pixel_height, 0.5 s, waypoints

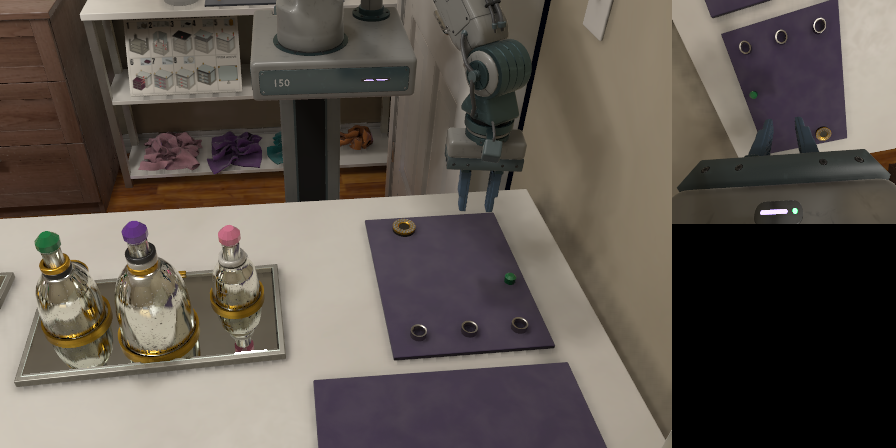R 223 614 803, 0 100 -4, -100 0 6, 31. Base. Camera 769, 0 63 77, 100 0 0

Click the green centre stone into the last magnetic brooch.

R507236100495568502500 B500500500
